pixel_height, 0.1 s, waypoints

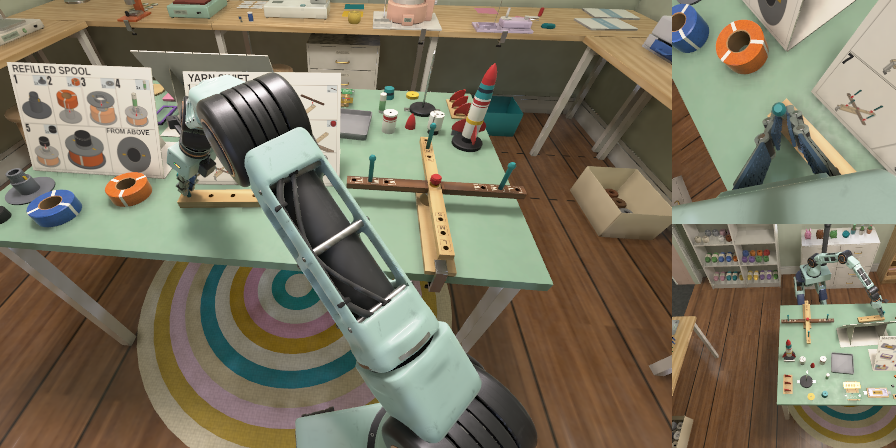R -396 539 629, -48 84 25, 47 1 88, 11. Base. Camera 598, 0 74 68, 100 0 0

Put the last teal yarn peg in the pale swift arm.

R182172103501499501489 B500500500
